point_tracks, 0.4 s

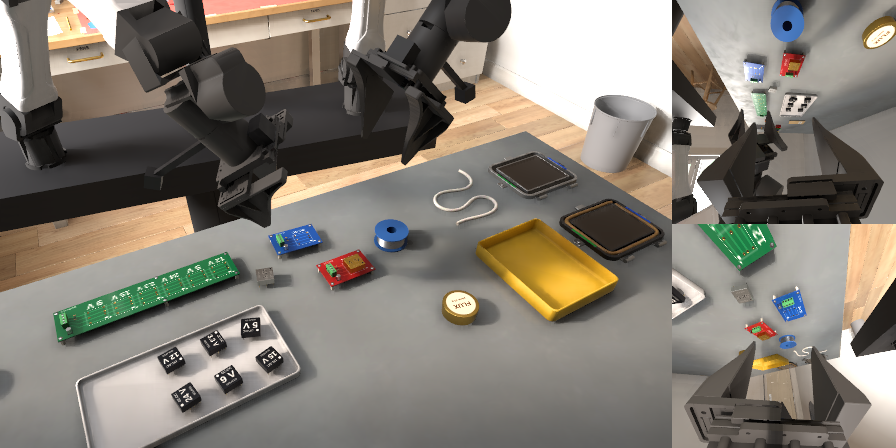R -101 -33 712, 59 52 62, 1 -77 63, 75. L 71 -111 686, -55 82 16, 65 54 -54, 75. Camera 541, 0 -77 -64
0: (201.1, 148.0, 0.637)
1: (260.7, 225.4, 0.682)
2: (267.6, 175.8, 0.742)
10: (436.7, 66.5, 0.667)
11: (411.6, 158.7, 0.661)
12: (362.7, 127.6, 0.712)

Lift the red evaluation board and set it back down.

0: (218.1, 177.5, 0.633)
1: (289.0, 242.0, 0.681)
2: (278.8, 194.4, 0.743)
10: (427.5, 79.8, 0.654)
11: (394.3, 171.0, 0.643)
12: (350.9, 137.9, 0.701)
